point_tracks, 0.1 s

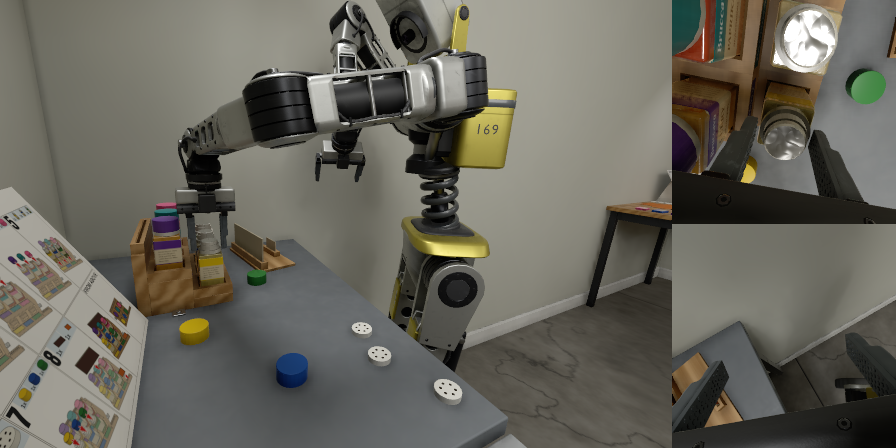R 4 -143 931, -12 57 81, 99 0 15, 110. L -276 42 663, -4 97 24, 90 -7 43, 49. Base. Camera 344, 4 -97 -25
0: (342.0, 145.3, 0.834)
1: (315.1, 175.5, 0.921)
2: (357.2, 176.4, 0.941)
10: (204.2, 187.3, 0.634)
11: (224.7, 240.9, 0.678)
12: (190.4, 244.1, 0.649)
base: (0.000, 0.000, 0.000)

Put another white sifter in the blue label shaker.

10: (206.1, 172.1, 0.622)
11: (229.0, 227.5, 0.668)
12: (190.2, 230.3, 0.637)
